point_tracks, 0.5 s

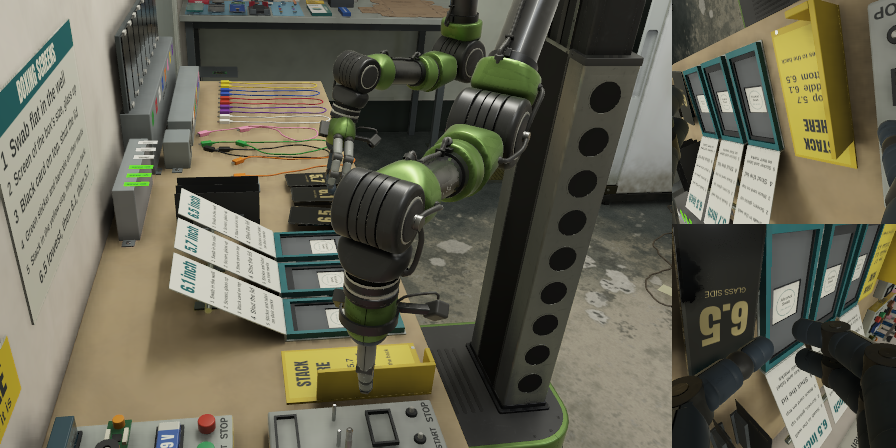R -3 -80 1291, -11 94 -33, 29 -29 -91, 13, tips 0 -16 146, 12 14 146, -12 14 146. L 52 131 822, 11 36 93, -20 92 -33, 126, tips 0 75 145, 12 -74 147, -12 -74 147. Base. Camera 1463, 5 -87 -50
0: (340.0, 130.6, 1.331)
1: (331.1, 186.3, 1.306)
2: (335.7, 180.6, 1.276)
3: (0.000, -0.016, 0.146)
4: (0.012, 0.014, 0.146)
5: (-0.012, 0.014, 0.146)
10: (370.1, 302.4, 0.711)
11: (364.7, 382.1, 0.798)
12: (385.6, 271.3, 0.846)
13: (0.000, 0.075, 0.145)
14: (0.012, -0.074, 0.147)
15: (-0.012, -0.074, 0.147)
base: (0.000, 0.000, 0.000)

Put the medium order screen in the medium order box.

0: (323.5, 121.8, 1.338)
1: (322.2, 179.8, 1.350)
2: (335.7, 178.2, 1.334)
5: (-0.012, 0.015, 0.146)
10: (370.1, 302.7, 0.711)
11: (364.6, 382.3, 0.798)
12: (385.5, 271.4, 0.846)
